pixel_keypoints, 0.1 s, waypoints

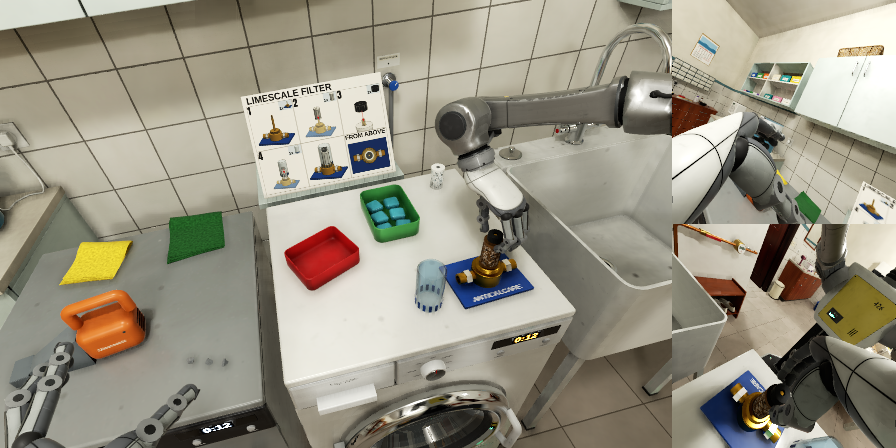R 317 19 721, 12 74 66, 50 53 -68, 38, tips 14 23 134, 25 78 135, 7 78 136, -12 79 131. L -205 149 356, 0 -42 91, 94 30 14, 104, tips 9 10 133, 25 -112 135, 6 -113 135, -11 -113 131. Base. Camera 663, -10 -74 -66

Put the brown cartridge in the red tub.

R671438499654500498664526498t500500500i500501500 L199898497354749498225703498 B500501500
